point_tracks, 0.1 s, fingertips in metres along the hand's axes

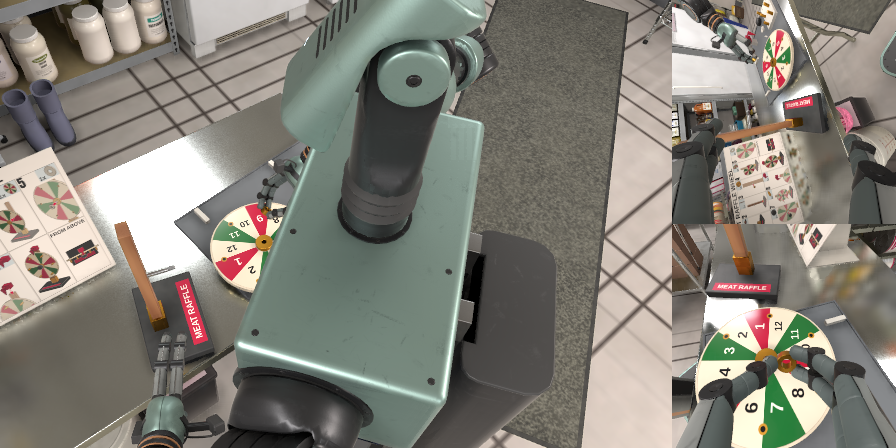R -152 -35 1246, -65 66 38, -49 -75 45, 12, tips 0 -15 145, 12 14 146, -12 15 146. L -254 251 879, -12 -34 93, -2 94 34, 126, tips 0 75 145, 12 -74 147, -12 -74 147. Base. Camera 1127, 8 -58 -81
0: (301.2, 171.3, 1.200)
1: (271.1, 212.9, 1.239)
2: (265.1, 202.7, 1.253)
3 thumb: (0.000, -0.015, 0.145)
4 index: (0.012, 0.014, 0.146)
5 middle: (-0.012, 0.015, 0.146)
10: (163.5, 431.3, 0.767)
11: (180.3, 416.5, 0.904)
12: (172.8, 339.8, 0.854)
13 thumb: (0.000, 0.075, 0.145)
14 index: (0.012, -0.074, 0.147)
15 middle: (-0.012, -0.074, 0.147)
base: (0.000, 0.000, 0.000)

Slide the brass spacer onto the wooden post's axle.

0: (295.7, 183.3, 1.174)
1: (257.6, 221.3, 1.199)
2: (254.0, 214.4, 1.208)
3 thumb: (0.000, -0.002, 0.140)
4 index: (0.012, 0.006, 0.143)
5 middle: (-0.012, 0.005, 0.143)
10: (163.5, 431.5, 0.767)
11: (180.3, 416.5, 0.904)
12: (172.8, 339.9, 0.854)
